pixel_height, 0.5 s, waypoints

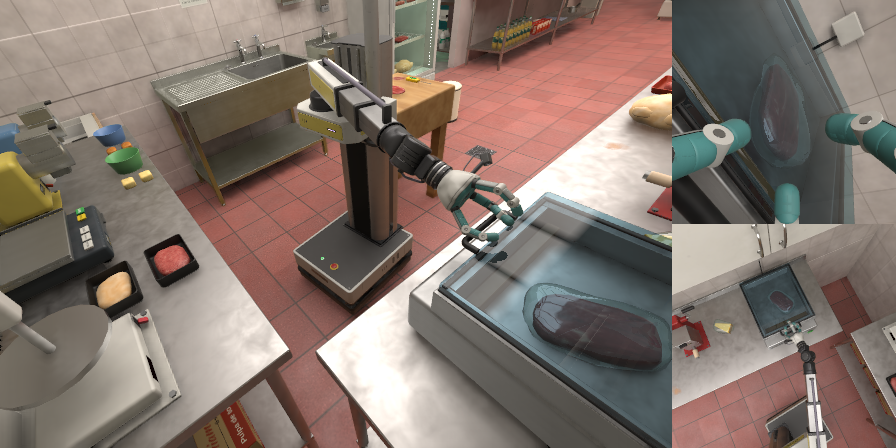R 286 454 479, 63 28 -72, -56 -48 -68, 54, tips 0 -33 145, 34 19 146, -28 19 145. Camera 704, -8 66 75, 99 11 0

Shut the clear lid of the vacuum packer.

R476215251500500501585t500452502i535520501m459521501
